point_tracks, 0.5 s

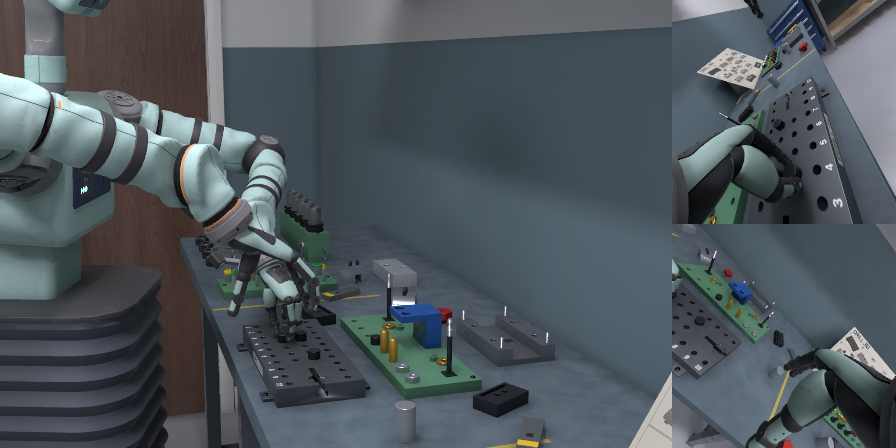R -83 107 1050, 1 98 20, 98 -5 21, 81, tips 13 -10 103, 18 89 104, 3 90 105. L -89 185 1371, 0 98 20, -72 -14 68, 8, tips 13 -24 104, 13 -53 106, 5 -37 56. Base. Camera 500, -1 -98 -20
0: (268.8, 214.3, 1.026)
1: (232.2, 308.2, 1.039)
2: (309.4, 302.5, 1.061)
3: (0.013, -0.010, 0.103)
4: (0.018, 0.089, 0.104)
5: (0.003, 0.090, 0.105)
10: (281.4, 263.8, 1.347)
11: (277.0, 330.8, 1.381)
12: (288.3, 334.6, 1.361)
13: (0.013, -0.024, 0.104)
14: (0.013, -0.053, 0.106)
15: (0.005, -0.037, 0.056)
base: (0.000, 0.000, 0.000)

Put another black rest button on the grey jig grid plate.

0: (268.8, 214.3, 1.026)
1: (232.2, 308.3, 1.039)
2: (309.4, 302.6, 1.061)
10: (281.5, 264.1, 1.347)
11: (276.5, 330.6, 1.383)
12: (289.5, 335.1, 1.360)
13: (0.013, -0.021, 0.105)
14: (0.013, -0.056, 0.106)
15: (0.005, -0.038, 0.056)
